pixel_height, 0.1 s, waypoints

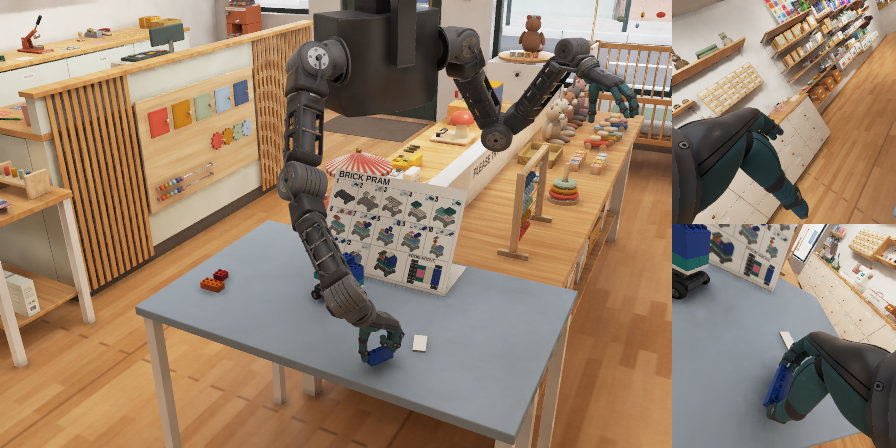R 80 918 1257, -2 100 2, 84 1 55, 57, tips 15 10 124, 24 82 125, 6 82 125, -10 40 61. L 723 493 1704, 17 94 -30, -48 34 81, 96, tips 15 12 123, 21 -106 124, 4 -106 125, -13 -107 122. Base. Camera 959, -1 42 91, 100 2 0

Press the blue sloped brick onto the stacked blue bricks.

R375323100499500499486t503536492i499481497m499481495r500500497 L608115467 B500500500
